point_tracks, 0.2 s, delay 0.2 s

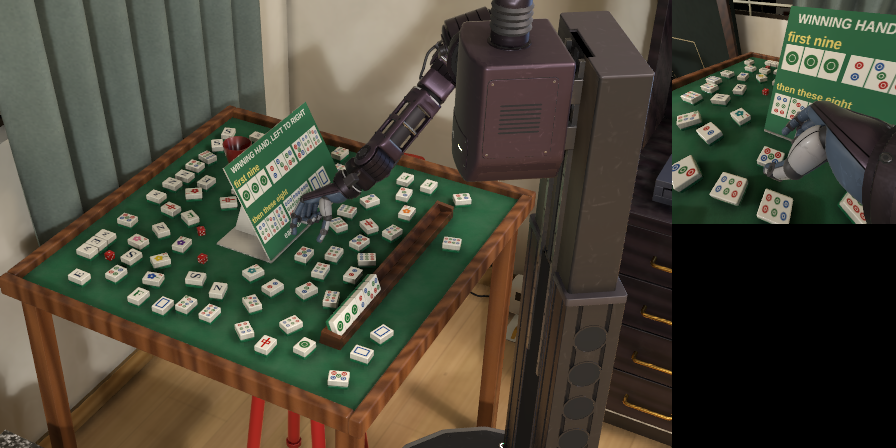R -59 19 2269, -25 97 4, -89 -25 37, 30, tips 12 10 105, 12 68 105, 5 36 62, -8 34 56, -18 33 50. Base. Camera 1367, 0 -82 -57
0: (321.0, 175.8, 2.264)
1: (317.0, 235.5, 2.260)
2: (295.5, 229.3, 2.278)
3: (0.012, 0.010, 0.105)
4: (0.012, 0.068, 0.105)
5: (0.005, 0.036, 0.062)
6: (-0.008, 0.034, 0.056)
7: (-0.018, 0.033, 0.050)
base: (0.000, 0.000, 0.000)

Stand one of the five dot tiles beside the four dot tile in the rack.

0: (321.3, 189.9, 2.284)
1: (314.9, 248.3, 2.282)
2: (298.4, 243.4, 2.297)
3: (0.012, 0.017, 0.105)
4: (0.012, 0.060, 0.105)
